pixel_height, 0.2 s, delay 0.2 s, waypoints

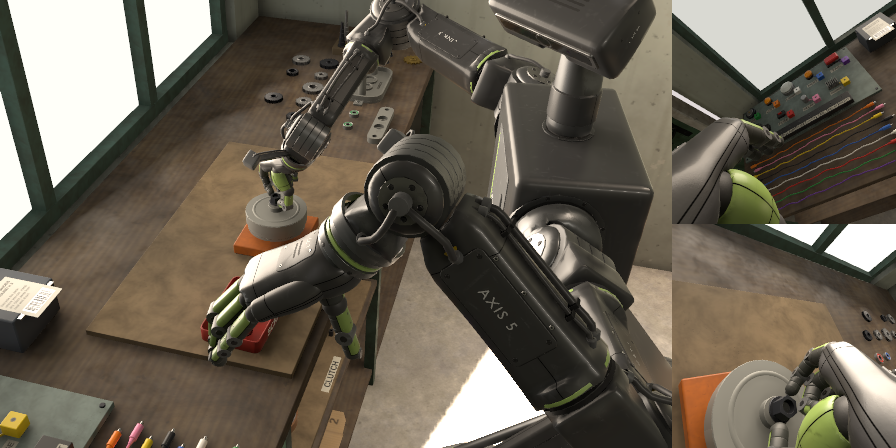R -105 869 1251, 0 100 0, -51 0 86, 16, tips 17 25 107, 17 69 108, 7 44 74, -10 40 66, -21 39 59. L -38 519 519, 0 100 0, 99 0 -12, 96, tips 15 12 123, 21 -106 124, 4 -106 125, -13 -107 122, -28 -104 102. Base. Camera 976, 1 59 81, 100 -1 0

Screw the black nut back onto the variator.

R276200108500401500501i500500500m500500500r500501498l500500500 L288341457500500500500 B500500500
